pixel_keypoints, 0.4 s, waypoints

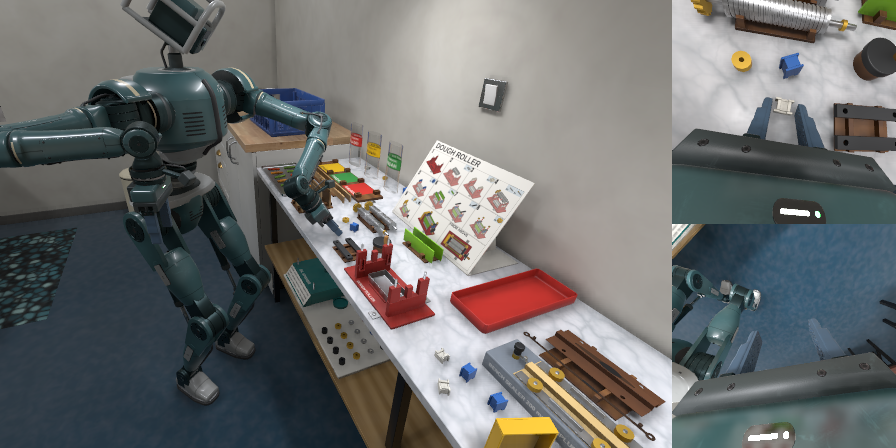R -396 13 819, -4 87 49, 12 49 -87, 66. L 1 16 1190, 58 62 54, 30 45 -84, 33. Base. Camera 597, 4 -88 -48

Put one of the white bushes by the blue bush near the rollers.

R315434501332494501320522501 L475468496501511493495497500 B500500500
